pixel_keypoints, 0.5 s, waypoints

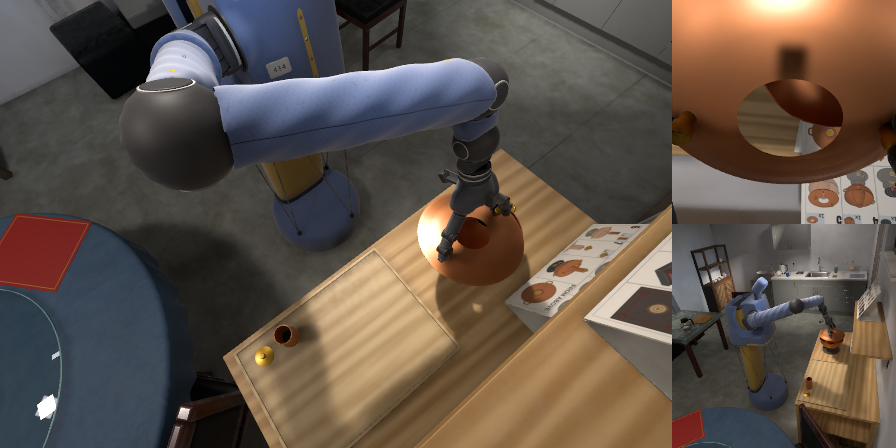R 327 18 728, 30 63 71, 79 -58 18, 152, tips 0 -96 173, 15 95 175, -15 98 173. Base. Camera 978, -8 -41 -91

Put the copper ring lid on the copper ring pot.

R657425528629509526678449524t500518507i500488505m500481507 B500500500
